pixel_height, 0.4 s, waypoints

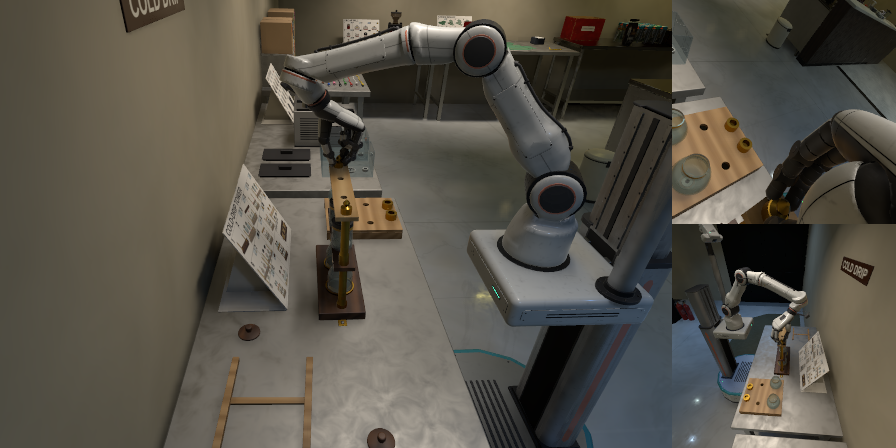R 19 488 1149, -1 100 1, 85 0 53, 15, tips 21 50 175, 34 86 177, 8 87 177, -14 61 80, -31 60 72. Base. Camera 840, 2 53 85, 100 -3 0

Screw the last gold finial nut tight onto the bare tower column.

R337158351499557500487t499500500i500501500m500501500r500500500l501499501 B500500500
